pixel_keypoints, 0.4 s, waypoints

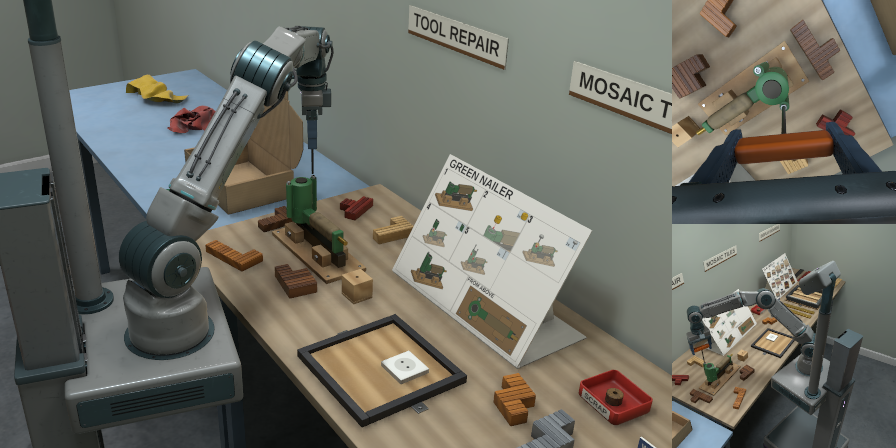R -57 -207 1877, 0 88 47, -5 -47 88, 83. Base. Camera 980, 0 -88 -48

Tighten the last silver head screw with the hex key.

R475296500490378509462361491
